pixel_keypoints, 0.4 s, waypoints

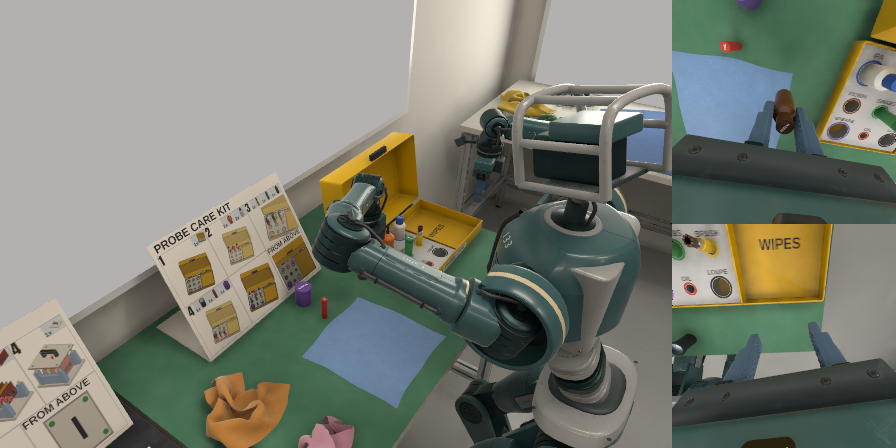R 408 -91 1516, -1 82 57, 42 -52 75, 61. L 69 91 1324, -1 83 56, 60 -44 67, 26. Base. Camera 1753, 0 -83 -56

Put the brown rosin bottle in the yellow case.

R650394500 L564465578564518572557528577
